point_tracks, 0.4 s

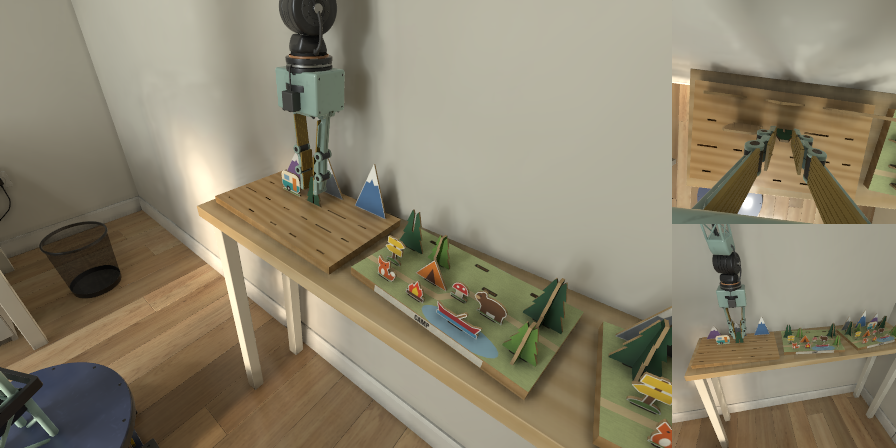R -53 -100 791, -1 84 54, 73 37 -58, 29. Camera 1184, 0 -84 -54
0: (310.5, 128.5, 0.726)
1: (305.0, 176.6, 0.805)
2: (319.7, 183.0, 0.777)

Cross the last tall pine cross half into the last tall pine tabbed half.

0: (310.8, 112.5, 0.707)
1: (309.7, 165.2, 0.777)
2: (315.7, 167.7, 0.766)
